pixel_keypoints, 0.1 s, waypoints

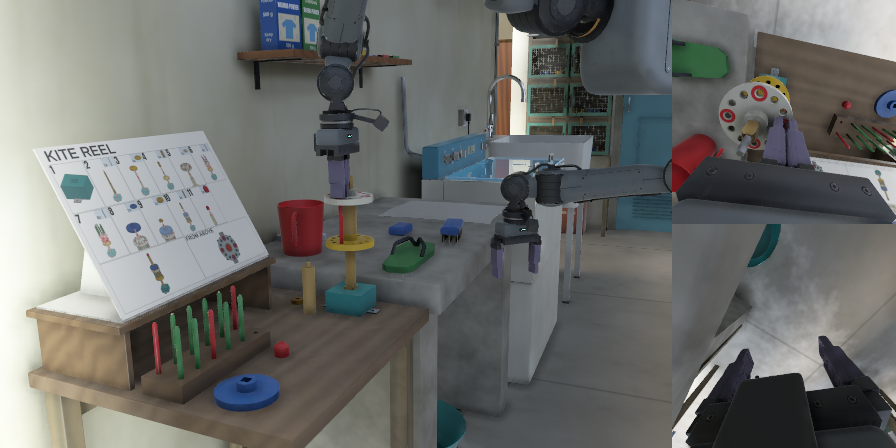R 444 114 1550, 3 98 21, 95 -9 30, 94. L 7 -65 1234, 3 98 20, -45 19 -87, 6. Base. Camera 1147, -3 -98 -21

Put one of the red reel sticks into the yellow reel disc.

R678497500 L501358500499452496507447504 B500500500
